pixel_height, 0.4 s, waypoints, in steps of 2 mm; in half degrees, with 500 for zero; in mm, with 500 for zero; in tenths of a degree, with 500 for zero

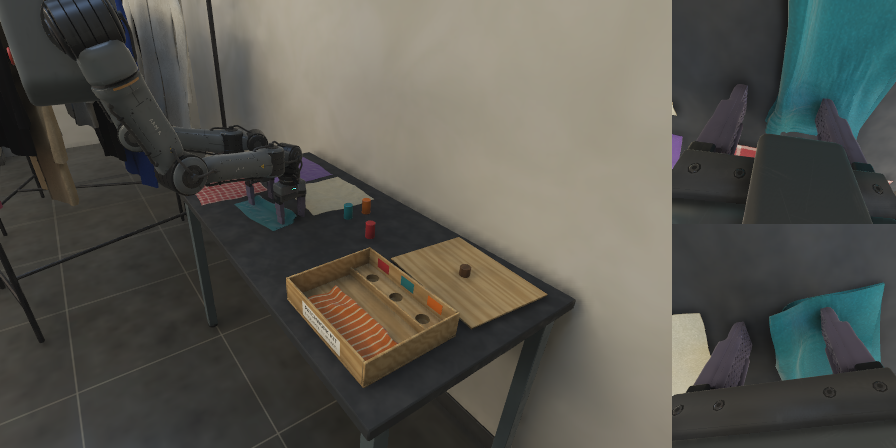R -143 628 1190, 0 100 0, -76 0 -65, 69. L -263 628 1327, 0 100 0, -76 0 -65, 70. Base. Camera 1402, 0 48 88, 100 -1 0

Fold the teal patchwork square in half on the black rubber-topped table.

R285218386500500500501 L256199386500500500501 B500500500
